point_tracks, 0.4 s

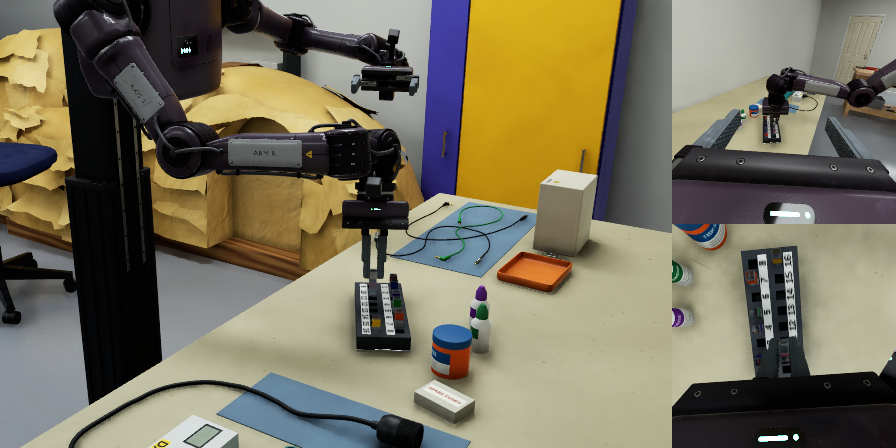R 64 81 1221, -2 100 4, -100 -2 0, 12. L 99 -283 1497, -16 40 -90, -99 -6 14, 110. Camera 555, 2 -94 -33
0: (374.2, 200.0, 1.216)
1: (381.9, 270.5, 1.221)
2: (363.1, 270.1, 1.220)
10: (387.2, 75.4, 1.605)
11: (351.3, 86.6, 1.506)
12: (413.2, 88.8, 1.488)

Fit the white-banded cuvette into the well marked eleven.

0: (374.2, 201.7, 1.216)
1: (380.9, 272.0, 1.222)
2: (364.2, 271.7, 1.222)
10: (387.4, 75.5, 1.606)
11: (351.5, 86.8, 1.507)
12: (413.4, 88.9, 1.488)
